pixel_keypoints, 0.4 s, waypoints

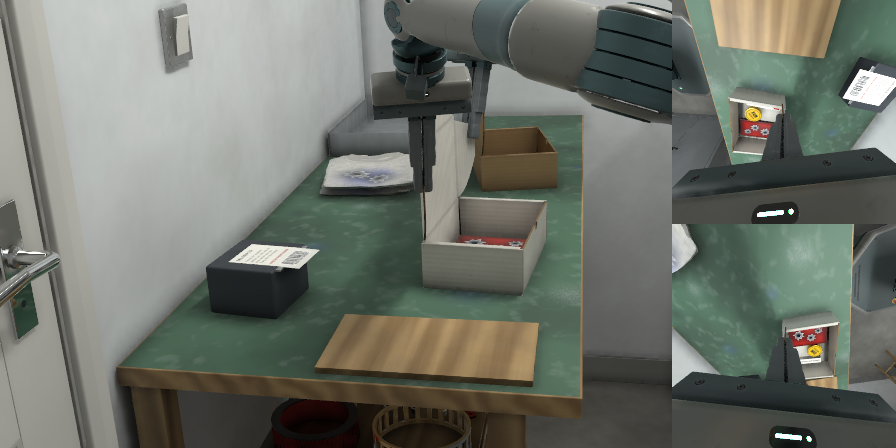R 230 -160 1537, -11 99 8, 76 14 -63, 2. L 123 -61 1266, 8 80 60, -100 7 3, 2. Base. Camera 543, -7 -94 -32

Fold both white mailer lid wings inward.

R666261473644364485648366484 L622320507602434501612431508 B500501500
